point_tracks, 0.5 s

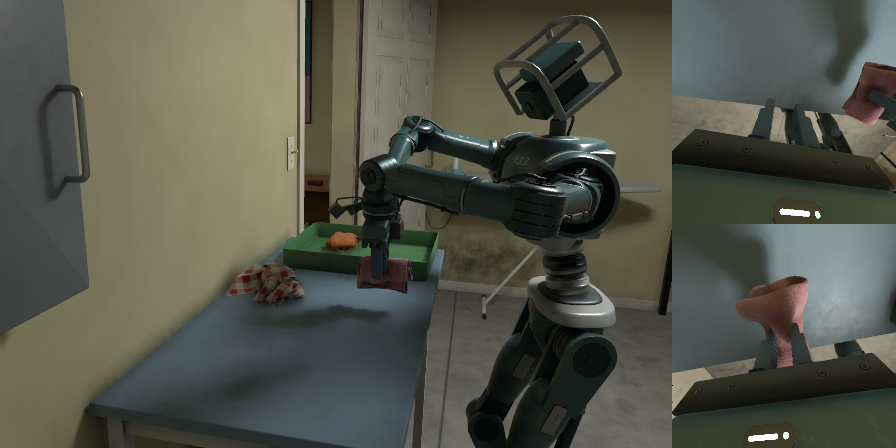R 116 102 1408, -2 97 25, 24 -24 94, 18. L 86 93 1172, 2 91 41, 23 -40 89, 26. Base. Camera 561, 2 -97 -25
0: (384.1, 217.1, 1.378)
1: (380.8, 266.8, 1.391)
2: (383.3, 262.1, 1.426)
10: (377.8, 214.3, 1.123)
11: (378.9, 263.0, 1.193)
12: (375.1, 273.6, 1.152)
base: (0.000, 0.000, 0.000)

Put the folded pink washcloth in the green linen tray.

0: (380.8, 214.0, 1.394)
1: (377.1, 262.7, 1.410)
2: (379.9, 259.3, 1.437)
10: (377.7, 214.4, 1.123)
11: (378.8, 263.0, 1.193)
12: (375.0, 273.6, 1.152)
